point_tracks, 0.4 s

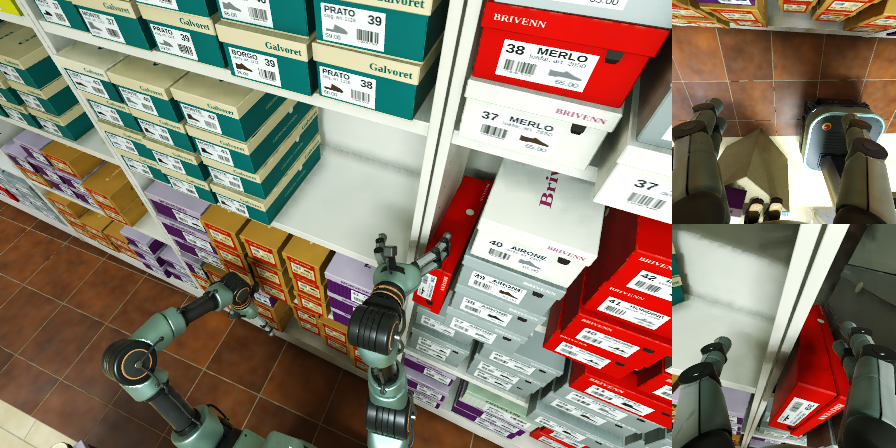R 158 35 832, 41 -59 69, 87 3 -49, 119, tips 0 -70 147, 12 69 148, -12 64 148. L -276 325 1334, 5 62 78, 89 33 -31, 126, tips 0 75 145, 12 -74 147, -12 -74 147. Camera 1886, -5 -62 -79
0: (394.1, 280.8, 0.749)
1: (380.6, 238.5, 0.866)
2: (446.5, 242.3, 0.799)
3: (0.000, -0.070, 0.147)
4: (0.012, 0.069, 0.148)
5: (-0.012, 0.064, 0.148)
10: (242.7, 305.1, 1.240)
11: (269.6, 331.2, 1.311)
12: (232.8, 313.1, 1.357)
13: (0.000, 0.075, 0.145)
14: (0.012, -0.074, 0.147)
15: (-0.012, -0.074, 0.147)

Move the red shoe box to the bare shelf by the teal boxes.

0: (392.4, 299.2, 0.740)
1: (391.0, 248.2, 0.841)
2: (446.6, 265.3, 0.787)
3: (0.000, -0.057, 0.146)
4: (0.012, 0.057, 0.147)
5: (-0.012, 0.058, 0.147)
10: (242.7, 305.2, 1.240)
11: (269.6, 331.2, 1.311)
12: (232.8, 313.1, 1.357)
